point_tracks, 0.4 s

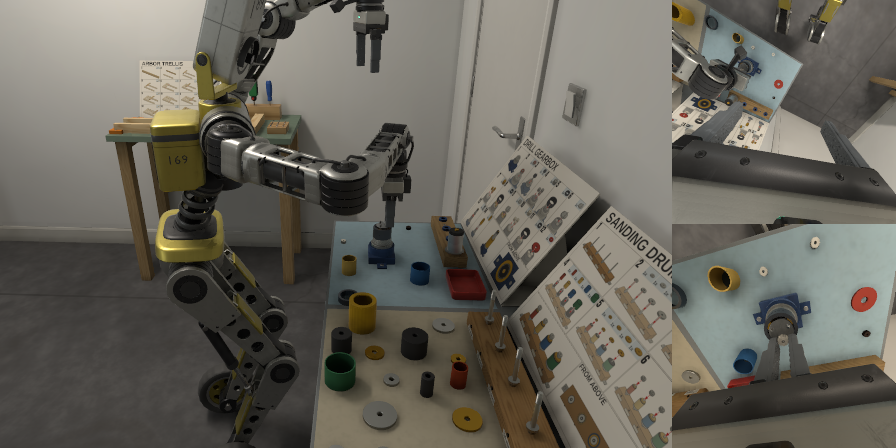R 132 -9 1202, 0 90 43, 4 -43 90, 14. L 77 -392 1200, 0 90 43, -23 -42 88, 110. Base. Camera 613, 0 -90 -43
0: (391.1, 173.0, 1.151)
1: (389.0, 222.2, 1.187)
2: (388.1, 216.4, 1.218)
10: (368.0, 9.8, 1.149)
11: (359.2, 59.8, 1.257)
12: (374.4, 66.7, 1.143)
base: (0.000, 0.000, 0.000)

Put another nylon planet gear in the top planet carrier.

0: (391.3, 170.0, 1.147)
1: (389.3, 220.6, 1.178)
2: (388.1, 212.6, 1.220)
10: (368.1, 9.8, 1.149)
11: (359.3, 59.8, 1.257)
12: (374.5, 66.7, 1.143)
